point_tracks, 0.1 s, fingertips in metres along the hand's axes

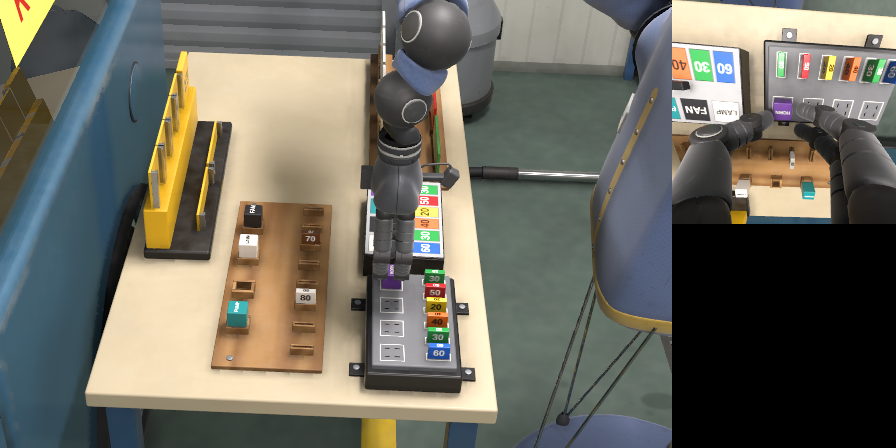R 79 49 1589, -3 81 59, -4 59 -81, 28, tips 0 -25 175, 15 25 177, -15 25 177. Camera 1067, 3 -81 -59
0: (394.9, 188.1, 1.518)
1: (389.4, 246.6, 1.608)
2: (389.5, 266.8, 1.569)
3 thumb: (0.000, -0.025, 0.175)
4 index: (0.015, 0.025, 0.177)
5 middle: (-0.015, 0.025, 0.177)

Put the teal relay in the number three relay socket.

0: (372.4, 184.0, 1.503)
1: (368.1, 242.4, 1.594)
2: (367.7, 264.5, 1.552)
3 thumb: (0.000, -0.028, 0.176)
4 index: (0.015, 0.027, 0.178)
5 middle: (-0.015, 0.027, 0.178)
